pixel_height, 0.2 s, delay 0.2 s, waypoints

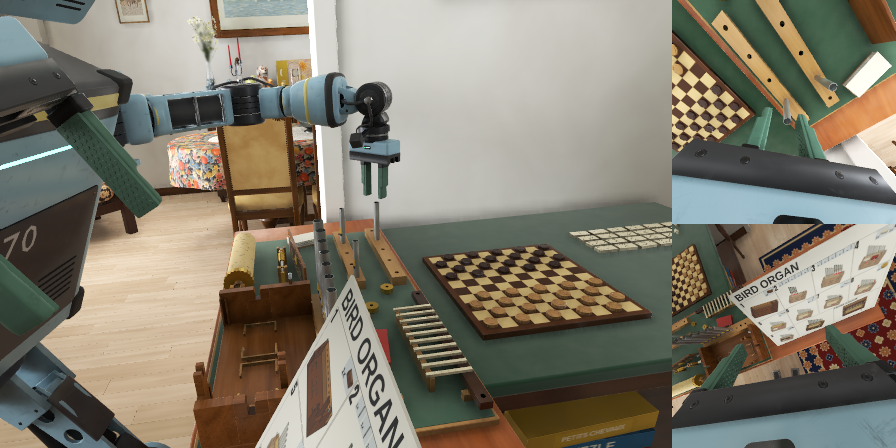R -144 88 227, 50 87 7, -5 11 -99, 110. L 76 291 967, -1 100 -1, -72 0 69, 34. Base. Camera 453, -2 36 93, 100 5 0

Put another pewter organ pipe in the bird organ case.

R090237365 L375192152500505499500 B500500500
